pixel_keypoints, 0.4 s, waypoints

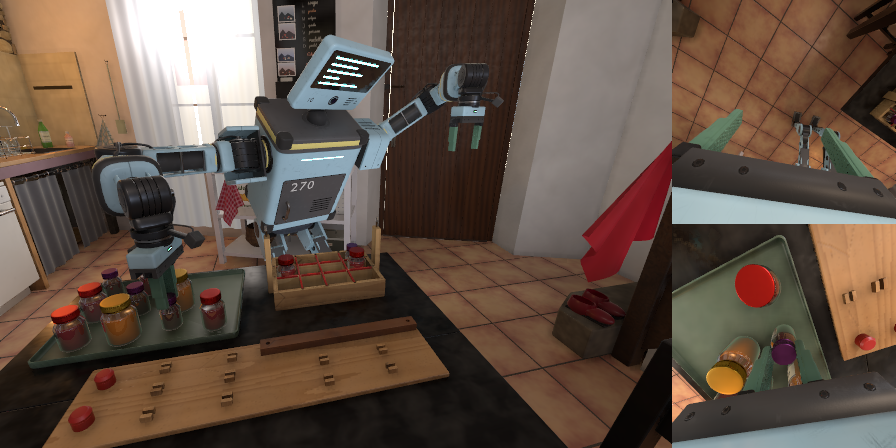R -340 147 607, -1 94 34, 6 34 -94, 31. L 420 -256 993, 1 94 33, -84 19 -51, 110. Base. Camera 1172, -1 -94 -33

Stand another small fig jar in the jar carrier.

R363488611371561580370568631 L631324500 B501500500
